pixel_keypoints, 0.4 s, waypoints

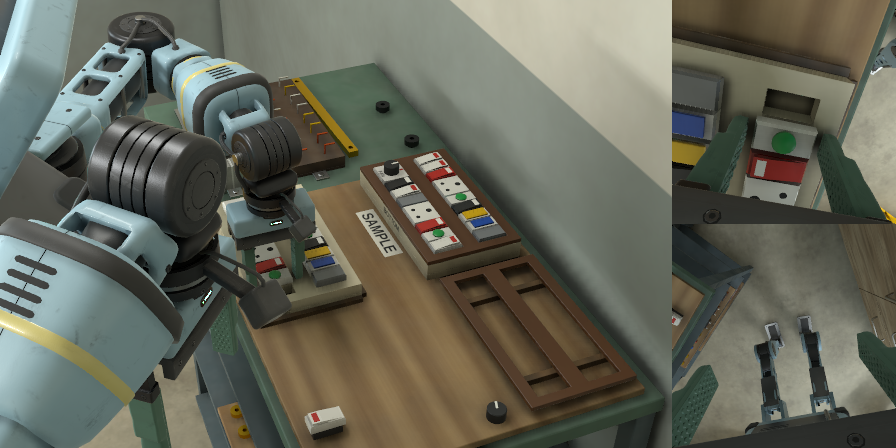R -115 133 778, 2 79 61, -34 58 -74, 110. L -86 70 1365, 1 80 61, -94 22 -27, 56. Base. Camera 934, -2 -80 -60

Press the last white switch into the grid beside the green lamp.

R340575501392666500319835500 L434462495412574495464556494 B500500500
